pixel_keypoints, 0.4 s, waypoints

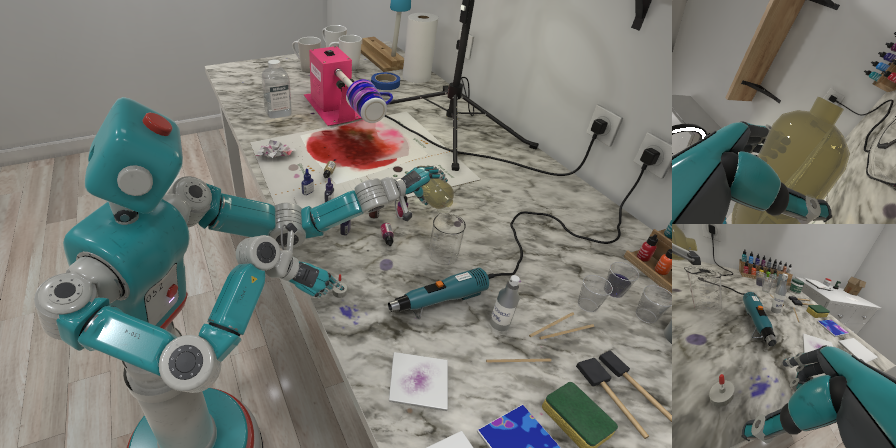R -21 110 909, 27 32 91, 88 29 -36, 42, tips 10 -5 82, 10 65 83, 4 29 49, -6 26 44, -14 25 40. L 225 -81 1067, 72 24 65, -55 77 33, 54, tips 12 9 81, 14 -56 83, 3 -55 85, -8 -56 81, -18 -55 72. Camera 759, 0 -77 -64

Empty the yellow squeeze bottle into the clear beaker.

R440600409456606423487630412t500499500i500502499m500500500r500500500l500500499 L568423490590457496609428496t499465501i500520496m500522494r500503499l500501500
